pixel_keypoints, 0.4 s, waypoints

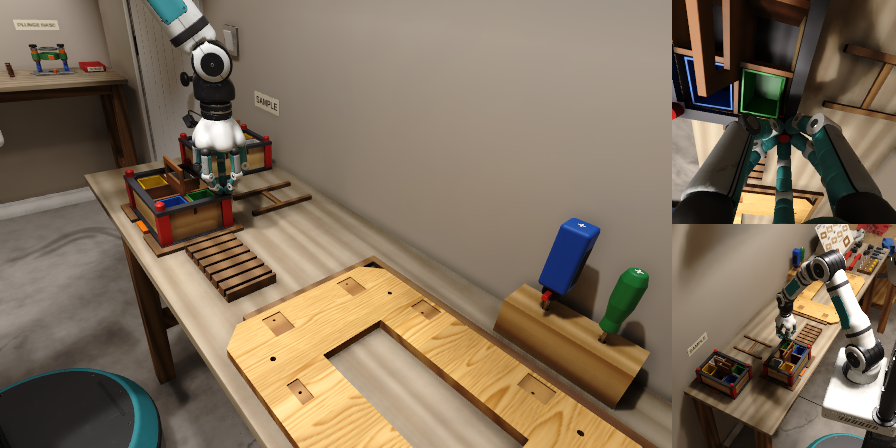R -245 -84 851, -6 86 51, 100 7 0, 13, tips 0 -14 145, 14 -5 145, 8 13 145, -8 12 146, -13 -4 145. Base. Camera 484, 7 -86 -51

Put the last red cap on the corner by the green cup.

R382365504383444503392445503t500506497i490504494m493491494r507490493l509503495
